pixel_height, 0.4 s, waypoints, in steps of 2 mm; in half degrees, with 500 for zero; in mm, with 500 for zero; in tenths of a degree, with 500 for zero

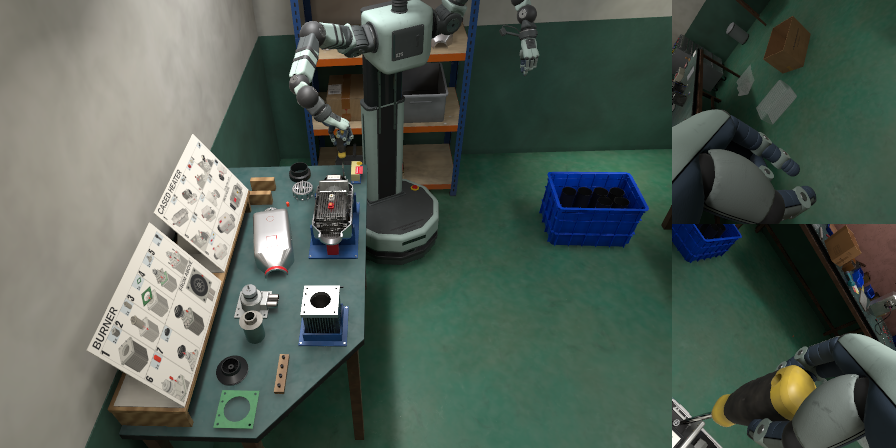R -50 946 1427, 0 100 -7, 100 0 -4, 22, tips 12 20 104, 20 58 106, 5 52 104, -8 36 47. L 658 909 1779, 1 100 1, -8 -1 100, 5, tips 13 -26 104, 13 -52 106, 5 -36 63, -9 -34 56. Base. Camera 2060, -5 68 73, 100 7 0

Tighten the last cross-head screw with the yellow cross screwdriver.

R340141557500500500485t502521494i498483494m501497499r500500500 L523070576500500500501t500501501i500500500m500500500r500500500 B500500500
